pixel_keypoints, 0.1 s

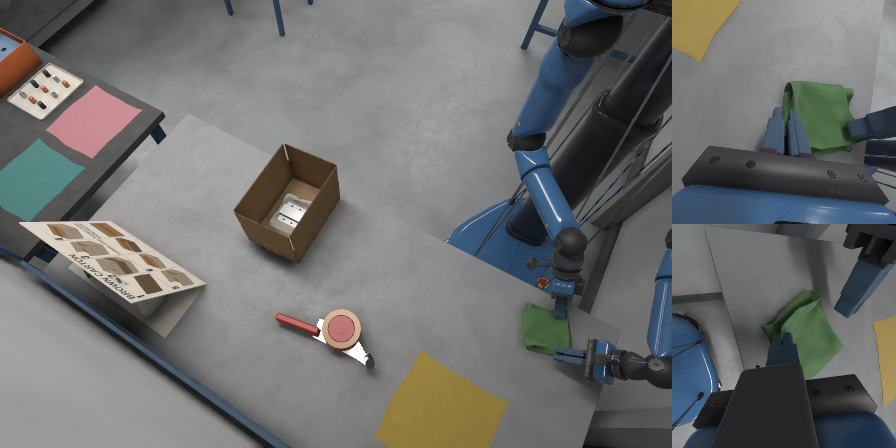R 626 246 1181, 12 89 45, -52 44 -73, 2. L 593 347 1117, -58 10 81, 33 -88 34, 8. Base. Camera 1239, -5 -43 -90

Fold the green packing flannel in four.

R727575504722627500722631505 L772706500723684501721704499 B500500500
